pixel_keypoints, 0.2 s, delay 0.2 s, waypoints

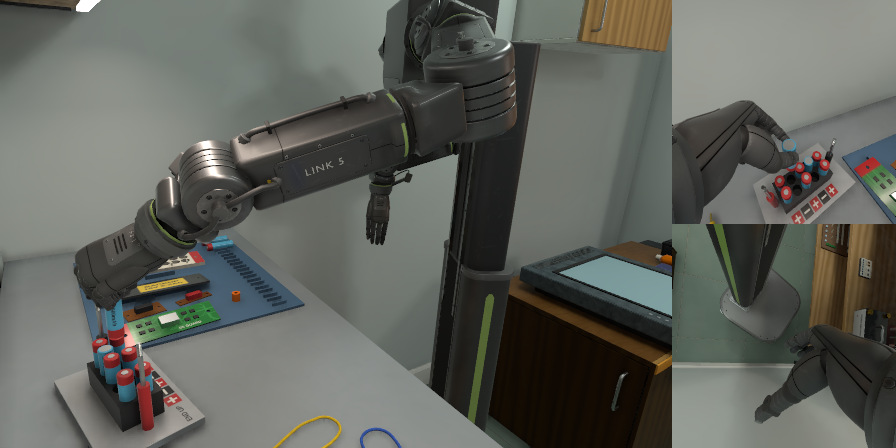R 132 11 1344, -1 57 82, -8 82 -57, 81, tips 13 -10 103, 18 89 104, 3 90 105, -11 90 102, -24 88 86. L -262 78 530, -32 64 70, 84 -15 52, 6, tips 13 -26 105, 13 -51 106, 5 -38 53, -8 -36 47, -18 -35 42. Base. Camera 1285, 3 -95 -31

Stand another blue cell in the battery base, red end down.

R547467501t500500500 L275553506285637502266643507t501488496i502513495m500501500r500501501l500500500 B500500500
